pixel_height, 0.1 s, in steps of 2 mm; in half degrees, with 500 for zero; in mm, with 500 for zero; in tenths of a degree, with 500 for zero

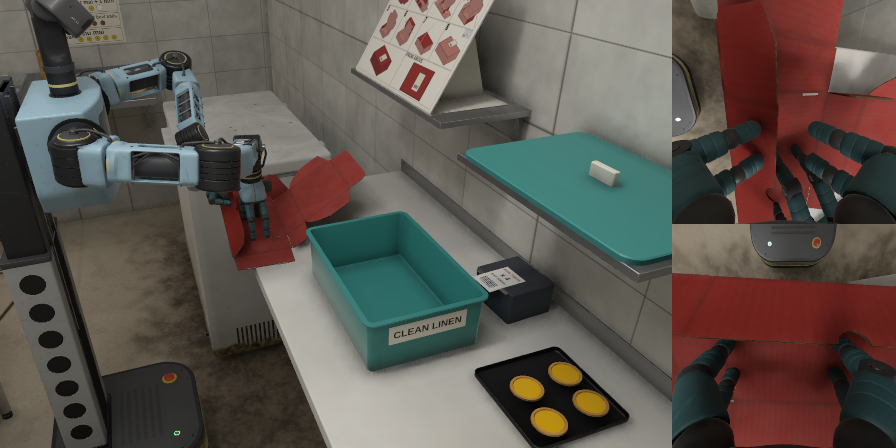R -231 738 1340, 0 100 0, -33 0 94, 102, tips 19 -59 131, 19 59 131, -19 59 131, -19 -59 131. L -289 709 1440, 44 88 15, 83 -47 30, 41, tips 19 29 113, 19 -28 113, -19 -28 112, -19 29 113. Base. Camera 1602, -1 48 87, 100 1 0

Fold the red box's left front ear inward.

R254224430500500500498t501501501i500499500m500501500r500501501 L238198446500500500501t500500500i500500500m500500500r500500500 B500500500
